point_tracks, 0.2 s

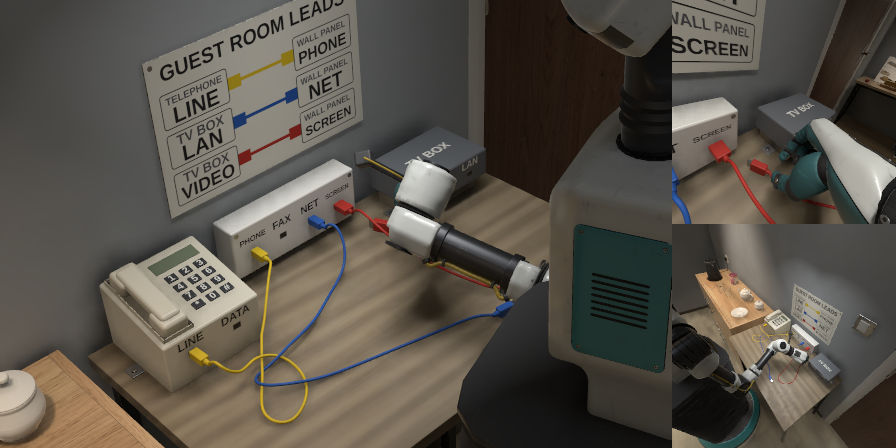R 105 -23 1780, -26 56 79, 37 -70 62, 8, tips 15 31 124, 15 63 125, 6 44 74, -10 40 66, -21 39 59. Base. Camera 1070, -7 -82 -57
0: (422.3, 165.2, 1.686)
1: (395.7, 214.6, 1.772)
2: (401.2, 203.0, 1.789)
3: (0.015, 0.031, 0.124)
4: (0.015, 0.063, 0.125)
5: (0.006, 0.044, 0.074)
6: (-0.010, 0.040, 0.066)
7: (-0.021, 0.039, 0.059)
base: (0.000, 0.000, 0.000)

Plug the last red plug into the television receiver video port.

0: (422.8, 166.4, 1.687)
1: (395.9, 215.7, 1.773)
2: (401.6, 204.0, 1.790)
3: (0.015, 0.030, 0.124)
4: (0.015, 0.064, 0.125)
5: (0.006, 0.043, 0.074)
